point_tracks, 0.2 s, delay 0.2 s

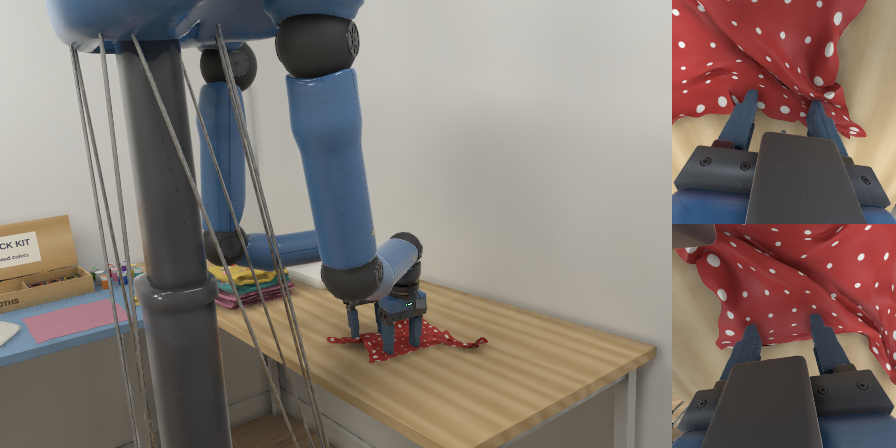R 145 266 1381, 1 95 31, 88 -16 45, 58. L 77 255 1475, 12 99 10, -93 14 -35, 58. Base. Camera 1368, -7 -98 -20
0: (401.7, 293.5, 1.344)
1: (385.6, 347.3, 1.363)
2: (415.0, 338.9, 1.398)
10: (362.1, 281.1, 1.463)
11: (352.7, 334.2, 1.461)
12: (382.5, 327.4, 1.488)
base: (0.000, 0.000, 0.000)

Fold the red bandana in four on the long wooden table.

0: (402.0, 294.3, 1.343)
1: (385.9, 348.2, 1.363)
2: (415.2, 339.7, 1.397)
10: (361.6, 282.0, 1.464)
11: (352.4, 335.1, 1.462)
12: (382.2, 328.2, 1.489)
